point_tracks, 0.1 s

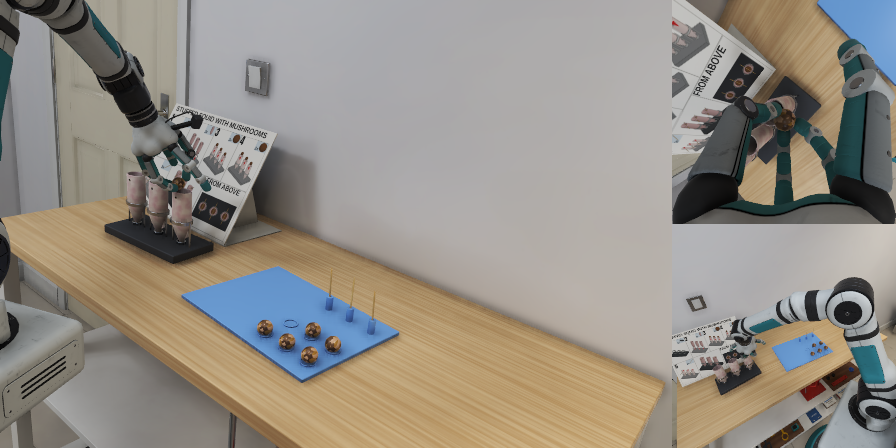R -342 -95 1251, 27 76 59, -77 54 -34, 23, tips 0 -18 146, 89 -29 145, 12 16 146, -12 16 146, -89 -29 145. Base. Camera 1372, 11 -94 -34
0: (150.8, 131.5, 1.180)
1: (184.8, 173.9, 1.259)
2: (167.6, 184.1, 1.244)
3: (0.000, -0.018, 0.146)
4: (0.089, -0.029, 0.145)
5: (0.012, 0.016, 0.146)
6: (-0.012, 0.016, 0.146)
7: (-0.089, -0.029, 0.145)
base: (0.000, 0.000, 0.000)

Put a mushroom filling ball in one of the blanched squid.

0: (138.7, 124.3, 1.206)
1: (168.8, 167.0, 1.287)
2: (158.4, 173.8, 1.276)
3: (0.000, -0.012, 0.143)
4: (0.090, -0.029, 0.145)
5: (0.009, 0.011, 0.144)
6: (-0.009, 0.011, 0.143)
7: (-0.090, -0.029, 0.145)
